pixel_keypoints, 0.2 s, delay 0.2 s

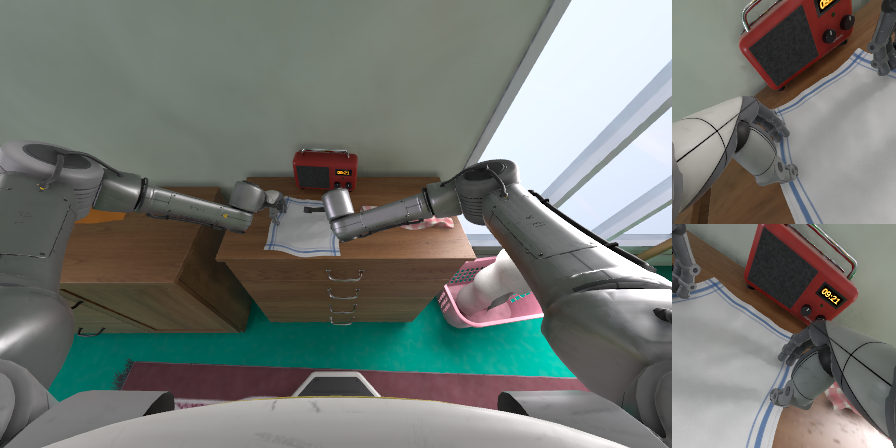R -9 -12 839, -4 63 78, 11 -77 63, 46, tips 13 19 134, 25 81 135, 7 82 135, -11 83 131. L -212 -30 853, 4 64 77, -12 77 -63, 46, tips 14 -20 134, 24 -82 135, 6 -82 135, -12 -82 131. Base. Head 0 50. Camera 1530, 0 -63 -77

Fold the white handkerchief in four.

R498464515496506518498490509t500500500i500501501m500501500r500501501 L436457516442501514447481514t500500500i500500500m500500500
